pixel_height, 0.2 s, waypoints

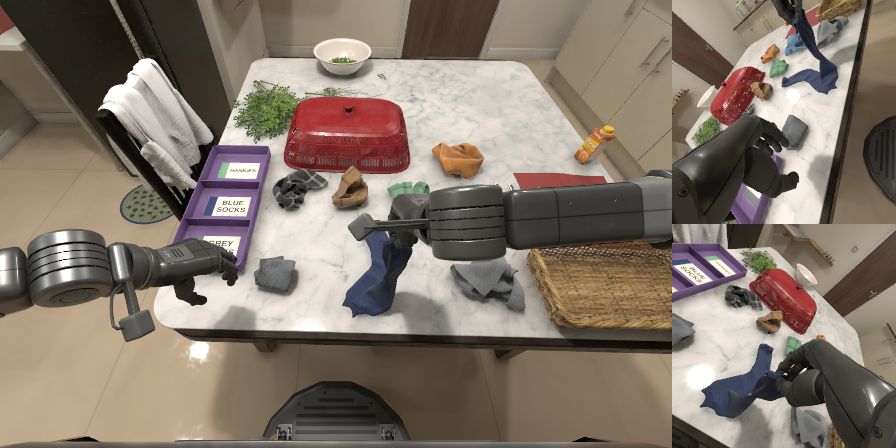R 112 433 283, 0 100 0, -5 0 100, 0, tips 17 47 121, 24 59 126, 4 55 124, -12 52 122, -28 54 109. L -217 496 225, 1 100 0, -71 0 -71, 39, tips 15 -19 124, 21 -74 125, 4 -74 125, -13 -75 122, -28 -76 109. Base. Head 0 52. Camera 641, 0 80 60, 100 0 0

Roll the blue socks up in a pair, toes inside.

R400239194500497500500t502522488i496481493m500494497r500501500l500500500 L214288145500500500501t500500500i500500500m500500500r500501500l500501500 B500500500 E499499
